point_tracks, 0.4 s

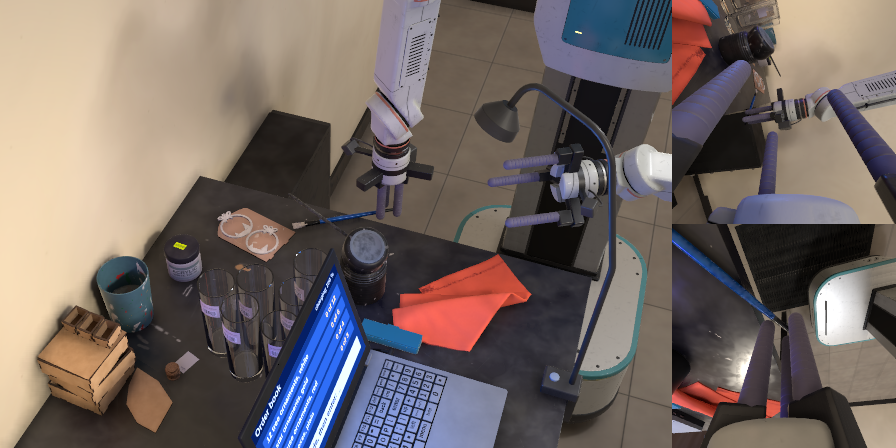R 99 -28 1702, -1 70 72, -24 -70 67, 22. L 291 -59 1525, -98 13 -13, 0 -69 -72, 100. Camera 1964, 1 -70 -72
0: (389.7, 161.9, 1.616)
1: (389.5, 215.8, 1.688)
2: (383.3, 201.0, 1.716)
10: (570.3, 180.4, 1.540)
11: (509.1, 162.9, 1.482)
12: (499.3, 213.3, 1.568)

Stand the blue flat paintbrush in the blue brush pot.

0: (389.2, 167.2, 1.625)
1: (387.2, 216.9, 1.704)
2: (384.3, 209.7, 1.718)
10: (570.2, 180.4, 1.540)
11: (509.1, 162.8, 1.482)
12: (499.2, 213.2, 1.569)
